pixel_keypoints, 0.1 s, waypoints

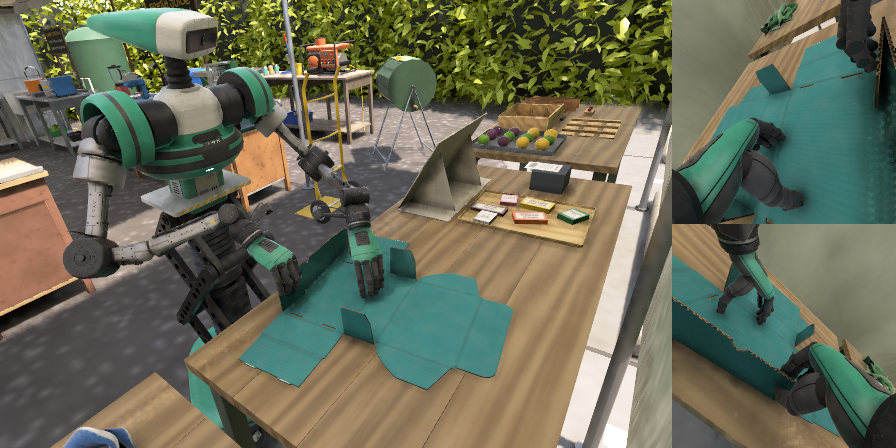R -116 153 955, 21 90 37, 83 4 -55, 7, tips 15 38 123, 20 60 125, 4 60 125, -13 57 121, -28 59 109. L 66 150 1006, 9 89 45, -14 -44 89, 81, tips 12 1 124, 21 -95 126, 3 -95 125, -12 -97 122, -27 -96 107. Base. Camera 618, -9 -88 -46

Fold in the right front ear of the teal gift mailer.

R440526502449589500456591505t502512496i500494498m500499499r500500500l500500500 L521530507519571510528607504t502499501i500500500m500499501r500500500l500498499 B500500500
